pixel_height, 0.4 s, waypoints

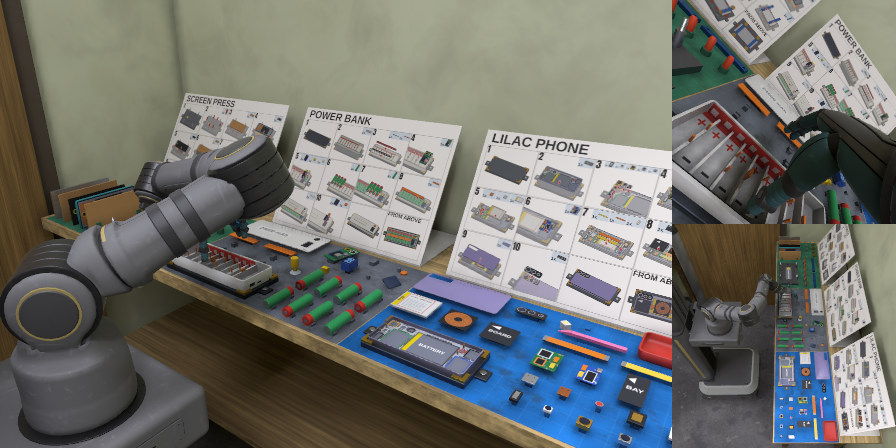R -234 439 1002, 11 98 14, 60 -18 78, 81, tips 13 -10 103, 18 89 104, 4 89 105. Base. Camera 494, -1 37 93, 100 2 0

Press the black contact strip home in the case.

R223251039t500500500i500500500m500500500 B500500500
